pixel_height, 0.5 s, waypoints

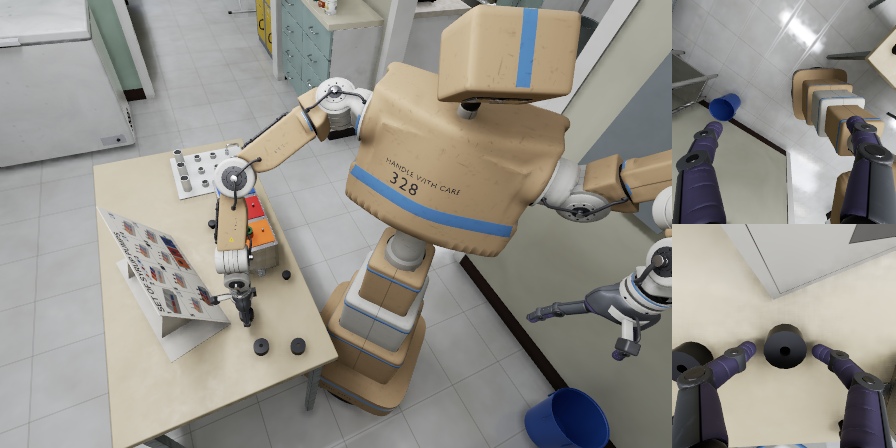R -176 1064 482, 0 100 0, -29 0 96, 59, tips 0 -38 146, 0 38 146. L 490 577 245, 0 100 0, -90 0 43, 126, tips 0 74 146, 0 -74 147. Base. Camera 1093, 8 78 63, 100 -10 0

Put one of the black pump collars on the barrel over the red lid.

R245312021500500500482t500510500i500491500 L575334517500500500500t500500500 B500500500
